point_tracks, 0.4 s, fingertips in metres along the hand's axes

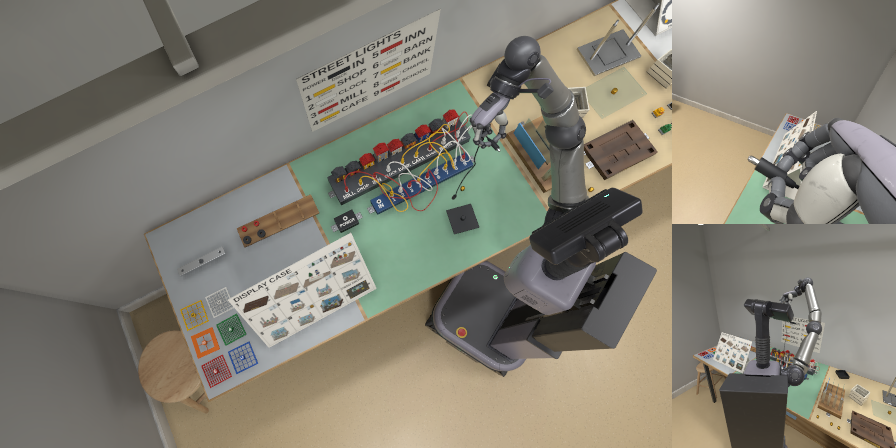R 351 -178 1099, 29 74 60, -92 38 -2, 1, tips 14 28 90, 16 46 91, 5 38 52, -8 37 46. Base. Camera 1687, -9 -27 -96
0: (484.2, 96.9, 1.027)
1: (494.4, 142.7, 1.100)
2: (485.7, 146.3, 1.099)
3 thumb: (0.014, 0.028, 0.090)
4 index: (0.016, 0.046, 0.091)
5 middle: (0.005, 0.038, 0.052)
6 ring: (-0.008, 0.037, 0.046)
base: (0.000, 0.000, 0.000)

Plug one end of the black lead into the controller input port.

0: (483.5, 98.3, 1.026)
1: (493.5, 144.1, 1.098)
2: (485.2, 147.6, 1.098)
3 thumb: (0.015, 0.038, 0.085)
4 index: (0.018, 0.036, 0.085)
base: (0.007, 0.066, -0.058)
